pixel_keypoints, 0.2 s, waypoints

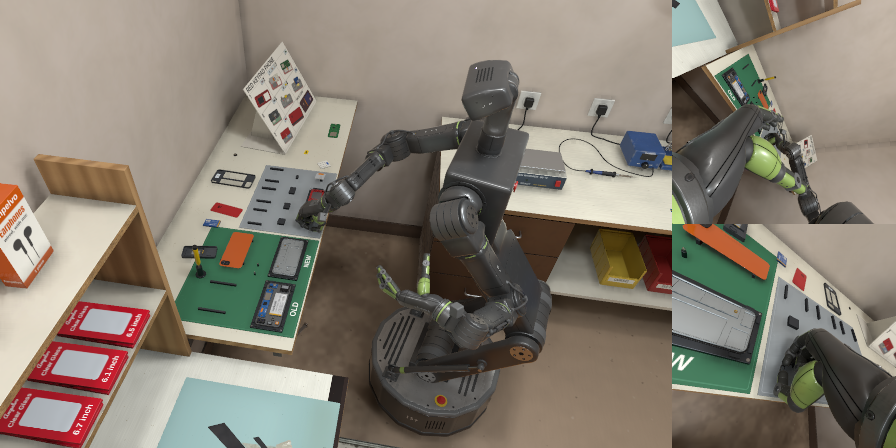R -87 20 1687, -2 71 70, -90 -32 29, 2, tips 18 34 106, 19 58 107, 7 44 67, -9 40 60, -21 40 54. L 167 100 1228, -19 -86 48, 95 -28 -14, 96, tips 15 12 123, 21 -106 124, 4 -106 125, -13 -107 122, -28 -104 102. Base. Camera 1193, 2 -71 -70

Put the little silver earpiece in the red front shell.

R473463494474504495472502493t501503499i500496499m500500498r499501499l500500498 L579627500t500500500i500500500m500500500
